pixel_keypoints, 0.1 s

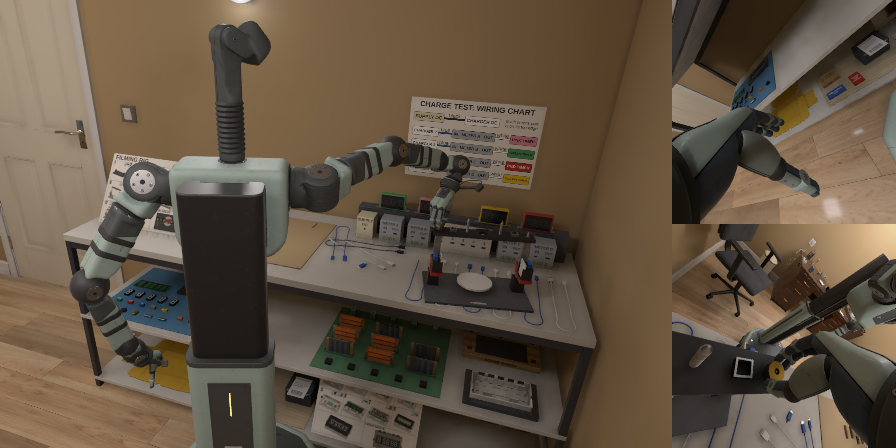R 339 1 1546, -4 91 40, -67 28 -69, 24, tips 13 21 104, 19 57 105, 4 57 105, -8 36 47. L -586 490 1554, -2 91 41, 4 41 -91, 81, tips 13 10 103, 18 -89 104, 3 -90 105, -11 -90 102. Base. Camera 1620, 3 -92 -40

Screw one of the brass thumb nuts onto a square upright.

R607445499603492505602502494t500499500i501501500m501501500r500500500 L316678500316738500326706500t500500500 B500500500
